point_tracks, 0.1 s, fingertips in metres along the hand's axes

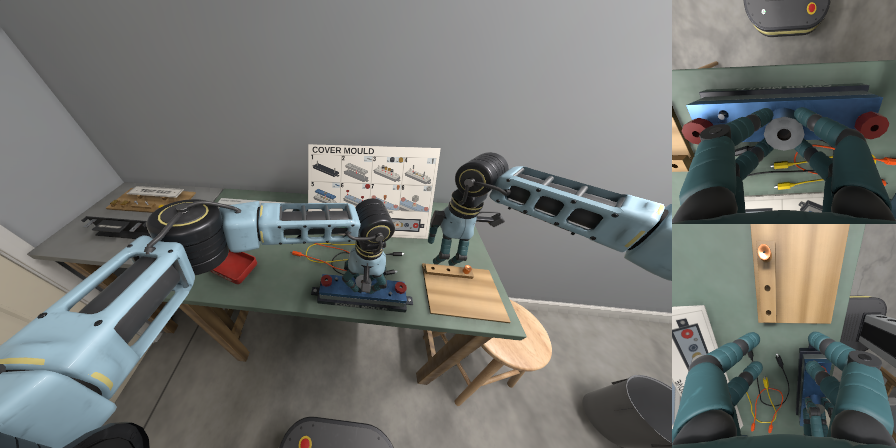R 269 66 570, 0 71 70, -10 70 -71, 49, tips 19 -33 131, 19 33 131, -19 33 131, -19 -33 131. L 71 152 583, 0 71 70, -99 -11 11, 21, tips 20 18 130, 19 -19 130, -19 -18 130, -19 18 130. Base. Camera 592, 0 -71 -70
0: (458.9, 213.9, 0.485)
1: (437.6, 238.6, 0.594)
2: (443.9, 259.9, 0.545)
3 thumb: (0.019, -0.033, 0.131)
4 index: (0.019, 0.033, 0.131)
5 middle: (-0.019, 0.033, 0.131)
6 ring: (-0.019, -0.033, 0.131)
10: (367.0, 252.9, 0.498)
11: (354.7, 280.2, 0.585)
12: (370.3, 282.4, 0.581)
13 thumb: (0.020, 0.018, 0.130)
14 index: (0.019, -0.019, 0.130)
15 middle: (-0.019, -0.018, 0.130)
16 ring: (-0.019, 0.018, 0.130)
base: (0.000, 0.000, 0.000)

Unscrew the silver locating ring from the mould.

0: (458.8, 213.8, 0.486)
1: (437.5, 238.6, 0.595)
2: (443.8, 259.9, 0.545)
10: (367.0, 253.6, 0.500)
11: (353.3, 279.3, 0.590)
12: (371.7, 284.4, 0.579)
13 thumb: (0.019, 0.024, 0.130)
14 index: (0.019, -0.025, 0.131)
15 middle: (-0.019, -0.024, 0.131)
16 ring: (-0.019, 0.025, 0.131)
